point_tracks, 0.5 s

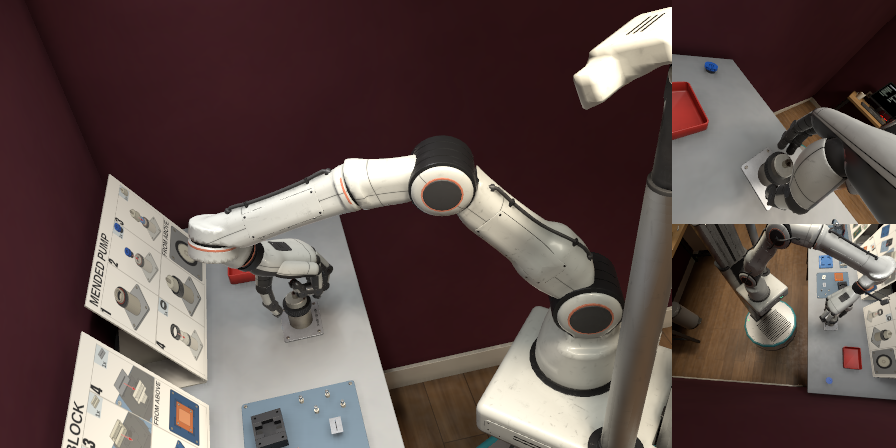R -84 153 1430, 12 77 63, 82 -44 37, 68, tips 21 22 177, 34 110 178, 9 111 178, -14 57 94, -31 55 85. Base. Camera 1069, -14 -77 -62
0: (284.4, 254.1, 1.355)
1: (276.3, 307.1, 1.414)
2: (311.8, 286.9, 1.447)
3: (0.021, 0.022, 0.177)
4: (0.034, 0.110, 0.178)
5: (0.009, 0.111, 0.178)
6: (-0.014, 0.057, 0.094)
7: (-0.031, 0.055, 0.085)
base: (0.000, 0.000, 0.000)

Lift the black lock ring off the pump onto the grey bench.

0: (285.4, 255.1, 1.357)
1: (276.5, 294.3, 1.448)
2: (314.4, 302.1, 1.416)
3: (0.021, 0.021, 0.177)
7: (-0.030, 0.055, 0.085)
